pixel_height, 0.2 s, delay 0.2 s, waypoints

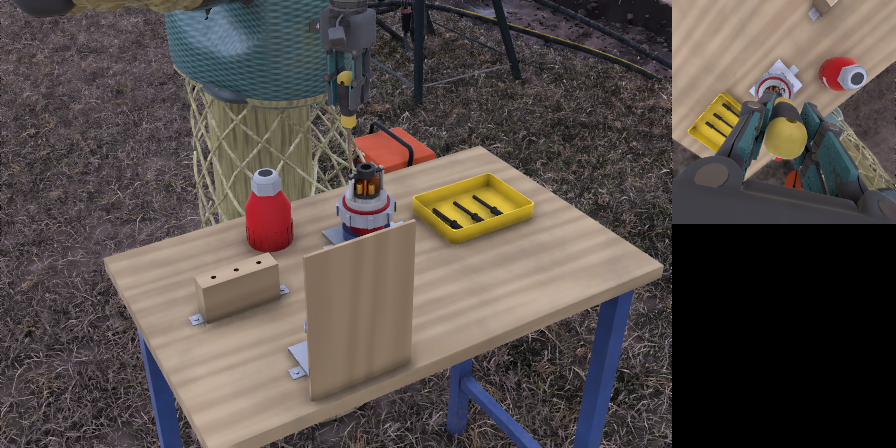R 9 595 1336, -1 100 -2, -85 0 53, 31. Base. Camera 913, -1 54 84, 100 2 0

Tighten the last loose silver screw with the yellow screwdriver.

R348094315500510500491 B500500500
